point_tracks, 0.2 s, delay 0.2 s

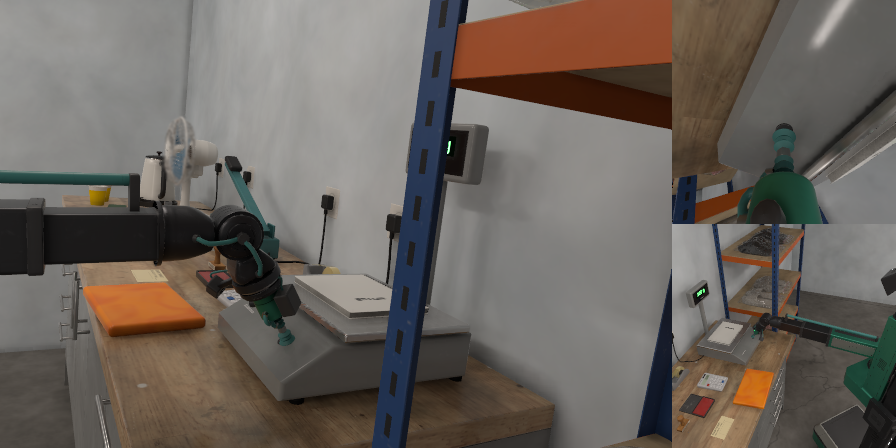R -70 177 816, 35 86 36, 24 -46 85, 40. Camera 362, 11 -98 -14
0: (255.3, 275.3, 0.772)
1: (281.4, 355.0, 0.790)
2: (294.0, 329.1, 0.841)

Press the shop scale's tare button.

0: (232.9, 236.2, 0.771)
1: (255.0, 318.8, 0.786)
2: (269.9, 296.3, 0.838)
